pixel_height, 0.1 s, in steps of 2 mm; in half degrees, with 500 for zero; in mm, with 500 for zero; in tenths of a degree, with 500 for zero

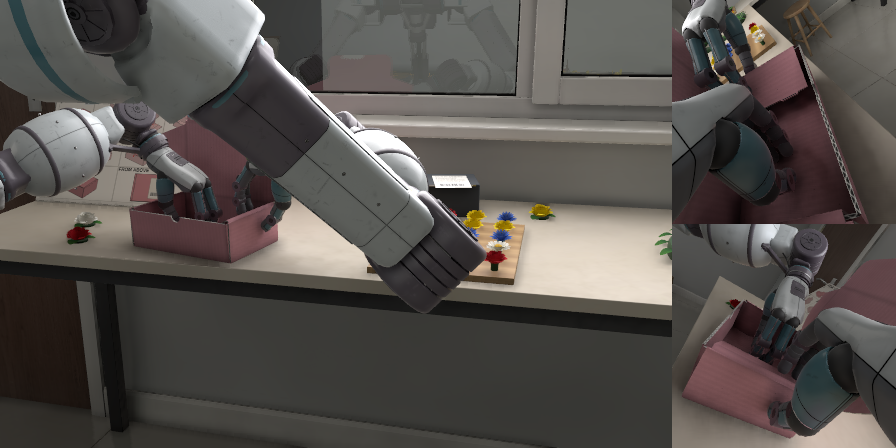R -159 382 1408, -34 91 23, -74 -42 52, 41, tips 21 30 153, 30 89 154, 5 93 154. L -301 427 1451, 3 100 -1, -95 3 32, 17, tips 22 -42 151, 30 -78 154, 6 -80 154. Base. Camera 1199, 0 28 96, 100 2 0

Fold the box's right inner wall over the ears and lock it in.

R256217404489500484496t500501500i500498500m500498500 L188241375499500499507t500505502i500498501m500500500 B500500500
